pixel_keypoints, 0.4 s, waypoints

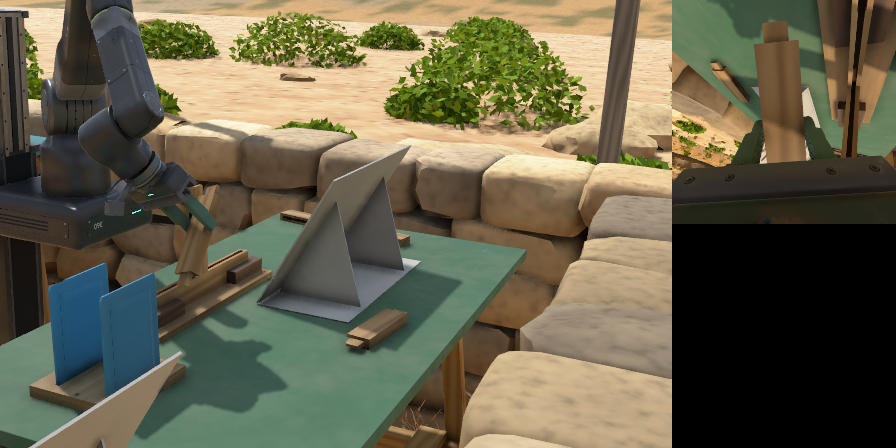R -238 1 1539, 58 64 51, -73 13 67, 45. Base. Camera 615, 4 -96 -27

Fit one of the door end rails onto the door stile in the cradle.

R284434511346490491341489497 B500500500
